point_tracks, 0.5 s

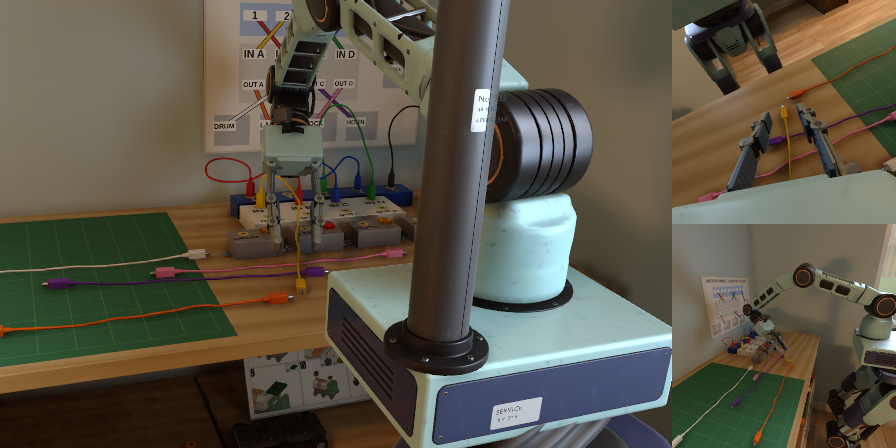R -61 15 1212, 7 89 -44, -99 0 -16, 46. Base. Camera 501, 6 -94 -34
0: (291.6, 165.9, 1.265)
1: (316.6, 232.9, 1.217)
2: (273.9, 233.0, 1.207)
base: (0.000, 0.000, 0.000)

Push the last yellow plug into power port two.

0: (291.2, 169.9, 1.266)
1: (316.6, 236.6, 1.218)
2: (274.0, 236.9, 1.207)
